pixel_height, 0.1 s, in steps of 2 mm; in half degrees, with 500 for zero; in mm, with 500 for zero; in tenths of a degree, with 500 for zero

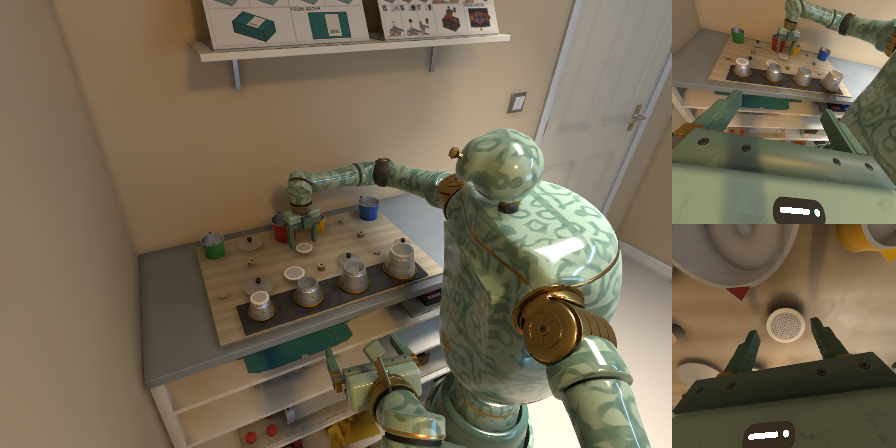R -108 726 1042, 0 100 0, 84 0 55, 71. L 49 547 454, -24 32 92, 97 -2 26, 110. Base. Camera 1637, 0 53 85, 100 0 0

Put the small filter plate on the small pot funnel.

R303243451500500500500 L362348545 B500500500
